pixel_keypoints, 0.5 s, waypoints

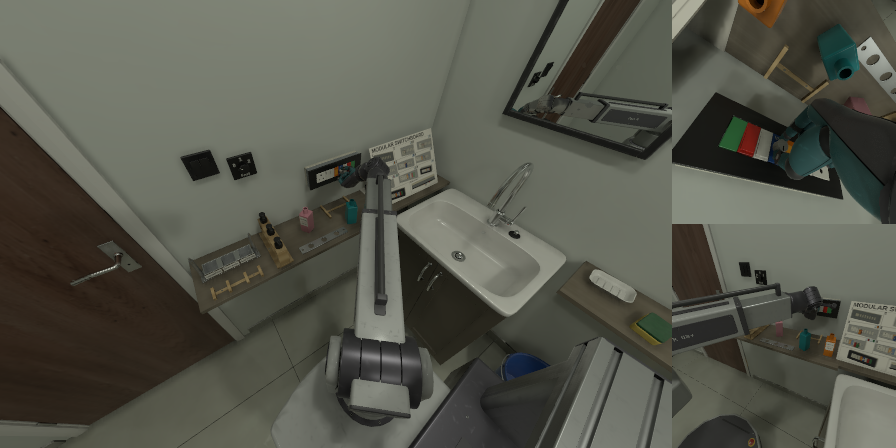R 29 -235 1003, -55 -60 58, -21 77 60, 0, tips 14 36 121, 16 63 122, 7 33 70, -8 29 64, -17 31 57. Base. Camera 770, 0 -69 -72

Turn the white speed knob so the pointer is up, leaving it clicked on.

R520438508504415507503421507t508542472i510454474m500500500r500500498l501500501 B500500500
